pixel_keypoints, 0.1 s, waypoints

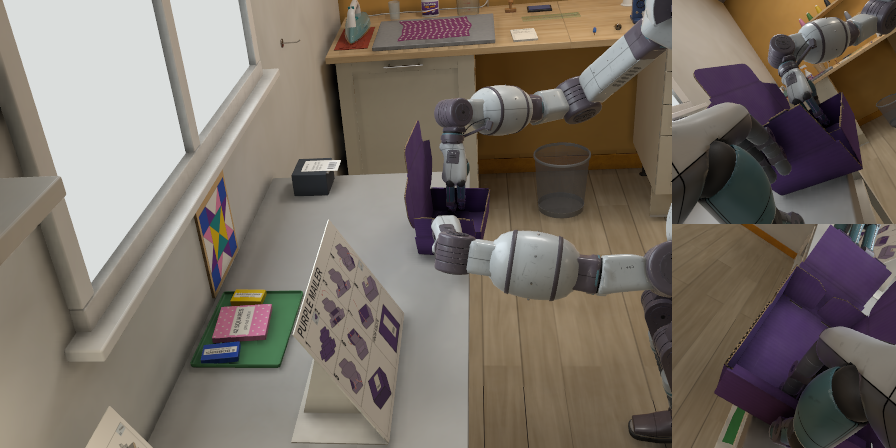R 350 -63 2283, 14 77 62, -25 63 -73, 5, tips 21 44 153, 30 68 154, 6 69 153. L 274 69 1987, 5 49 87, 13 86 -49, 46, tips 21 -24 154, 30 -91 155, 6 -91 155. Base. Camera 1941, -11 -87 -48

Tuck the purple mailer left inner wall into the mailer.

R619418502622466501621471503t502518495i500492497m500497499 L613499506612552505606518505t500499500i500500500m500501500 B500501500
